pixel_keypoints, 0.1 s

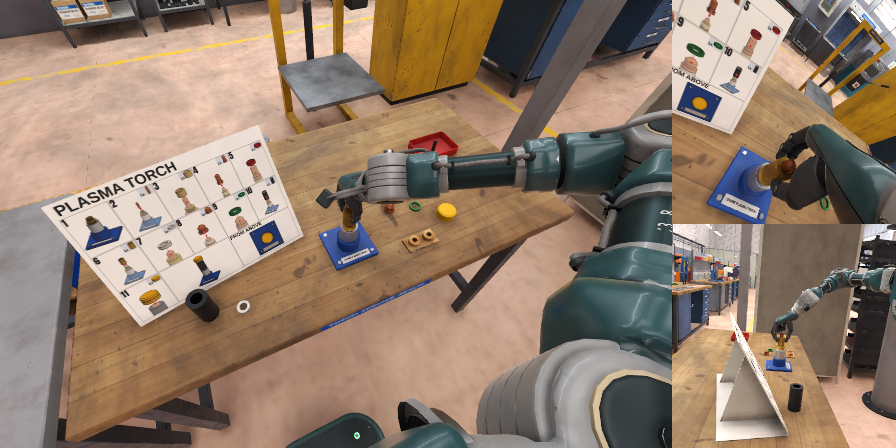R 32 -26 677, 0 60 80, -35 -75 56, 25, tips 15 27 124, 24 67 125, 6 66 126, -10 42 56, -22 42 51. Base. Head -24 53. Camera 659, 0 -60 -80

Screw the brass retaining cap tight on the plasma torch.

R515423500512488506513474495t503516495i498492498m500491497r500500500l501499500 B500500500
